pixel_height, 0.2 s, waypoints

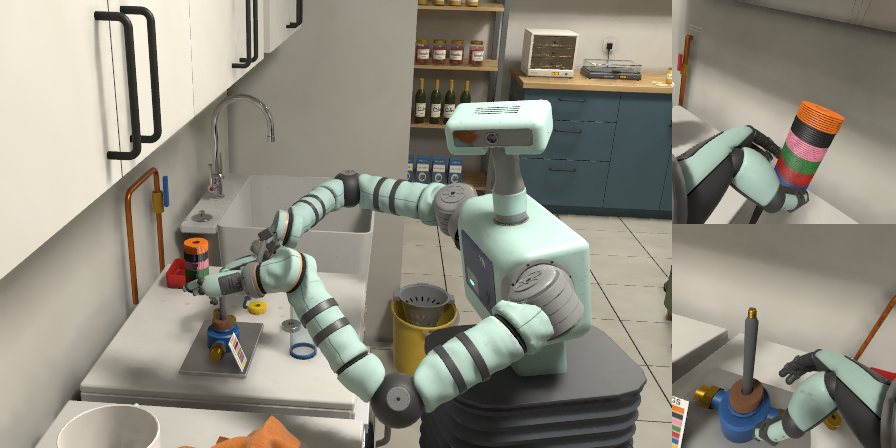R -214 734 1434, -12 85 -52, -97 0 23, 60, tips 13 3 105, 20 76 106, 5 75 105. L -245 605 1249, -58 41 70, 77 0 64, 25, tips 13 -13 104, 13 -63 106, 5 -38 52. Base. Camera 832, 1 36 93, 100 -2 0

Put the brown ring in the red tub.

R229302096500500500501t500500500i500500500m500500500 L197284227500500500486t502482496i502518496m500501501 B500500500
